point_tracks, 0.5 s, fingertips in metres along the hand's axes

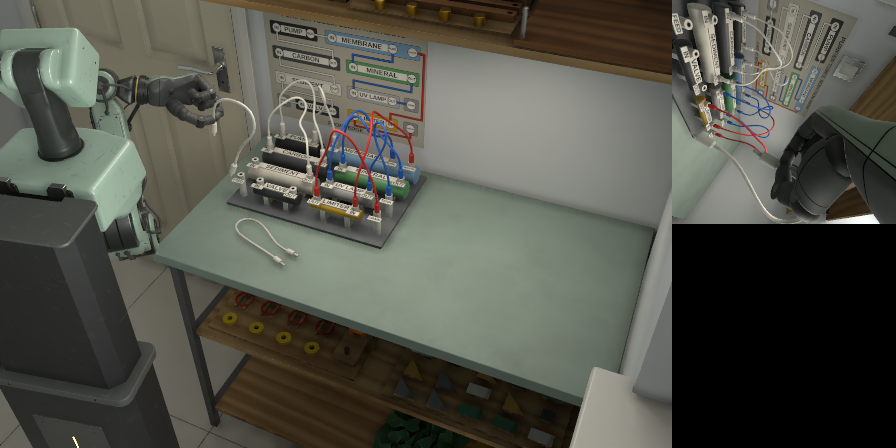R -267 -238 1660, 80 55 -22, 55 -55 62, 0, tips 23 45 130, 25 63 131, 8 54 76, -13 52 67. Base. Camera 1249, -4 -76 -65
0: (176.7, 90.9, 1.687)
1: (213.9, 120.0, 1.654)
2: (219.7, 115.9, 1.667)
3 thumb: (0.023, 0.045, 0.130)
4 index: (0.025, 0.063, 0.131)
5 middle: (0.008, 0.054, 0.076)
6 ring: (-0.013, 0.052, 0.067)
base: (0.000, 0.000, 0.000)

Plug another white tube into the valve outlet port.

0: (177.2, 90.8, 1.687)
1: (214.4, 119.9, 1.654)
2: (220.2, 115.8, 1.666)
3 thumb: (0.024, 0.058, 0.123)
4 index: (0.028, 0.052, 0.125)
base: (0.004, 0.000, 0.031)
